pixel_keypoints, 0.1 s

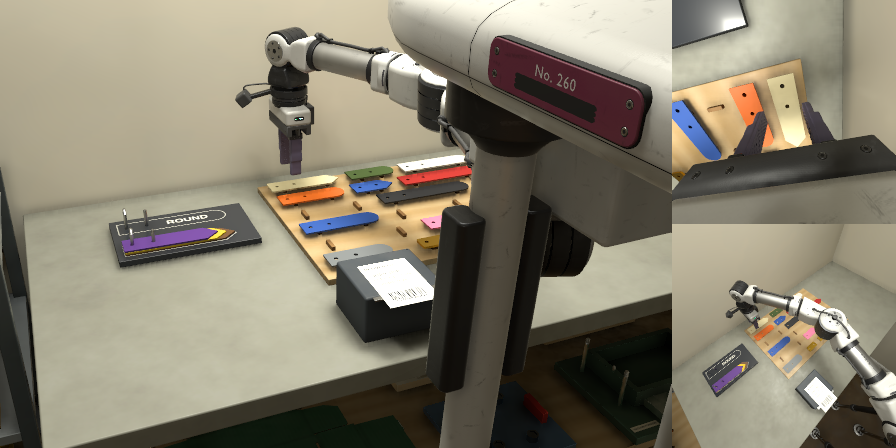R -88 -118 1442, -1 90 44, -37 -41 83, 50. Base. Camera 620, 1 -89 -45

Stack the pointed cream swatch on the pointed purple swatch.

R455323507463422507451403507 B500500500
